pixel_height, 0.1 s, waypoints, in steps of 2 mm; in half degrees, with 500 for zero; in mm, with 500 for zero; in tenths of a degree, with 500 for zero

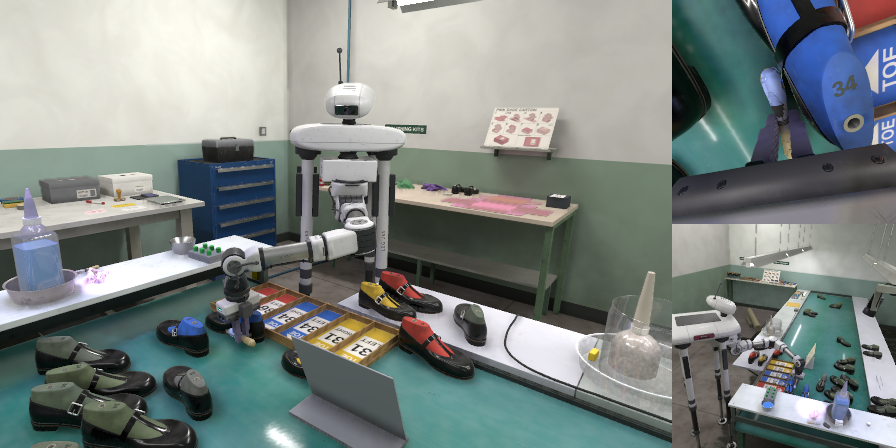R -252 596 1076, 5 100 5, 70 -7 71, 14. Base. Camera 1326, 0 24 97, 100 -2 0

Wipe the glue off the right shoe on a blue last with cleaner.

R255339365500500499486 B500500500
